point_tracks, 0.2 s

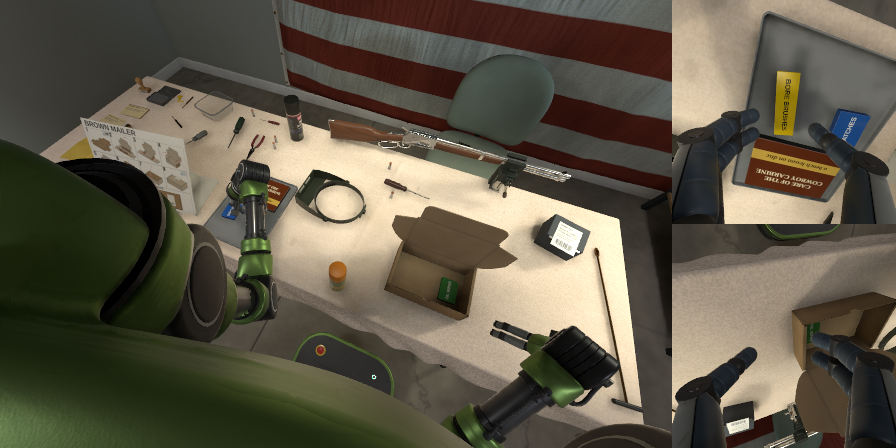R 441 286 658, -11 14 98, -88 -47 -3, 60, tips 0 -39 145, 12 38 147, -12 38 146. L -304 -41 940, 0 50 87, -98 -18 10, 53, tips 0 35 146, 12 -35 146, -12 -35 146. Base. Head 24 60. Camera 1627, 0 -50 -87
0: (554.4, 352.9, 0.540)
1: (523.2, 343.3, 0.659)
2: (496.1, 329.0, 0.656)
3: (0.000, -0.039, 0.145)
4: (0.012, 0.038, 0.147)
5: (-0.012, 0.038, 0.146)
10: (240.3, 191.4, 0.836)
11: (241.2, 209.7, 0.944)
12: (260.3, 213.3, 0.936)
13: (0.000, 0.035, 0.146)
14: (0.012, -0.035, 0.146)
15: (-0.012, -0.035, 0.146)
base: (0.000, 0.000, 0.000)
head: (0.420, 1.048)

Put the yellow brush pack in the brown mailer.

0: (554.3, 352.9, 0.540)
1: (523.2, 343.3, 0.659)
2: (496.0, 328.9, 0.657)
4: (0.012, 0.039, 0.146)
10: (243.8, 200.5, 0.877)
11: (244.5, 217.2, 0.984)
12: (263.0, 220.4, 0.977)
13: (0.000, 0.036, 0.145)
14: (0.012, -0.035, 0.147)
head: (0.417, 1.048)
